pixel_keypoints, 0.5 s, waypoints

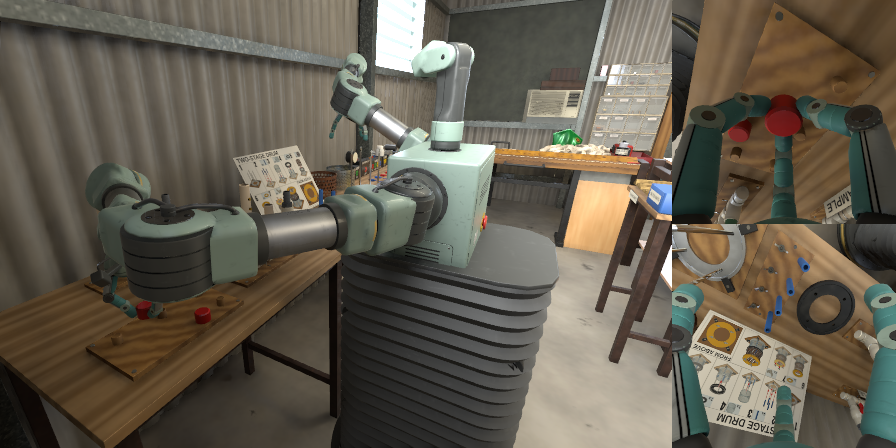R 65 -342 1297, 0 94 35, -49 31 -82, 142, tips 0 -82 147, 71 41 147, -71 41 147. L -372 163 657, -1 94 35, -88 16 -45, 26, tips 0 21 146, 18 -11 145, -18 -11 146. Base. Camera 482, 0 -94 -35

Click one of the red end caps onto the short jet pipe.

R516317501525364500506369500 L351396623351480621366476609t500483492i478513487m522513487 B500500500
